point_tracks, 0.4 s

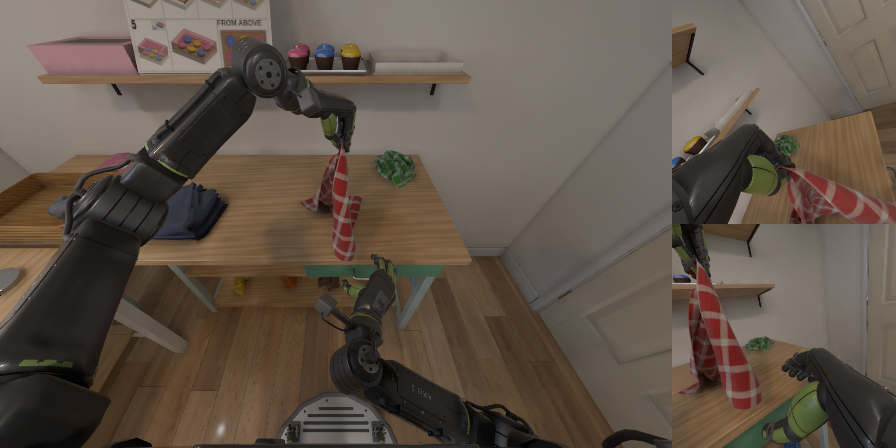R 60 114 540, -24 -16 96, 80 -60 10, 78, tips 15 0 124, 21 94 126, 4 93 125, -13 93 122, -28 93 108. L 17 -174 500, 19 54 82, -80 57 -19, 0, tips 13 -43 123, 22 -48 125, 5 -49 127, -12 -47 122, -28 -49 109. Base. Head 0 46. Camera 1429, 0 -70 -72
0: (381.5, 293.3, 0.425)
1: (343.7, 282.9, 0.535)
2: (375.6, 257.9, 0.544)
3: (0.015, 0.000, 0.124)
4: (0.021, 0.094, 0.126)
5: (0.004, 0.093, 0.125)
6: (-0.013, 0.093, 0.122)
7: (-0.028, 0.093, 0.108)
10: (331.6, 90.1, 0.402)
11: (339.0, 147.5, 0.499)
12: (346.1, 143.0, 0.502)
13: (0.013, -0.043, 0.123)
14: (0.022, -0.048, 0.125)
15: (0.005, -0.049, 0.127)
16: (-0.012, -0.047, 0.122)
17: (-0.028, -0.049, 0.109)
base: (0.000, 0.000, 0.000)
head: (0.001, 0.799)

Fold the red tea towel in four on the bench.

4: (0.021, 0.094, 0.125)
6: (-0.013, 0.094, 0.122)
7: (-0.028, 0.095, 0.107)
10: (336.8, 86.3, 0.408)
11: (339.9, 146.5, 0.499)
12: (347.6, 143.1, 0.503)
13: (0.020, -0.073, 0.107)
14: (0.018, -0.030, 0.116)
15: (0.005, -0.037, 0.120)
16: (-0.012, -0.048, 0.122)
